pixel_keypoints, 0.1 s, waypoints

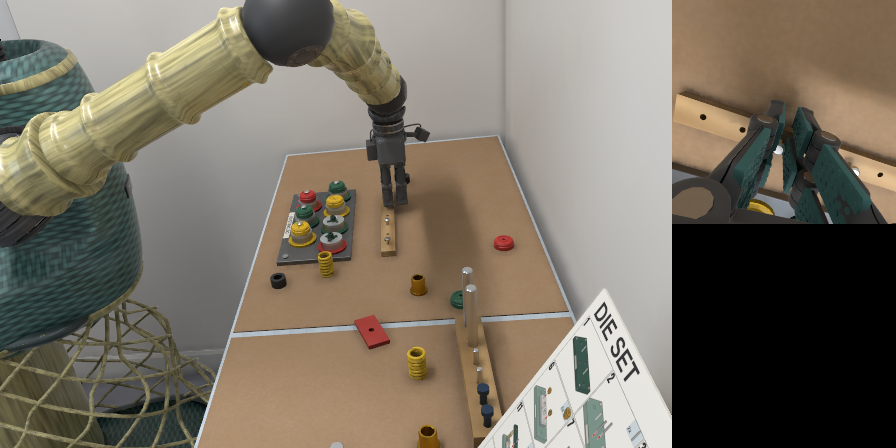R 126 -61 1375, 13 86 49, 0 50 -87, 10. Base. Camera 676, -13 -86 -49

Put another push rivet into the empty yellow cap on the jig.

R552375498557449495557456501 B500500500
